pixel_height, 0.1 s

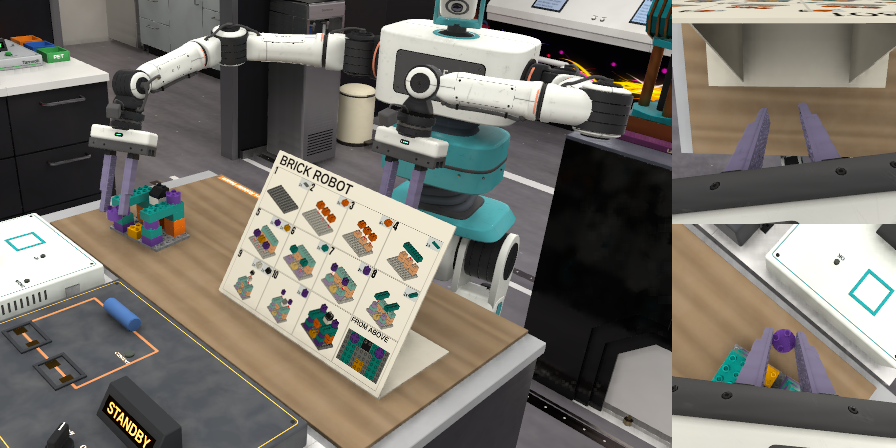R -423 641 1316, -10 91 -40, -98 -1 22, 31. L 144 561 1167, -12 98 -17, -81 0 59, 41. Base. Camera 748, 3 44 90, 100 -6 0

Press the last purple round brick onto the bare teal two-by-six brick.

R123188133500476499484 L393219187
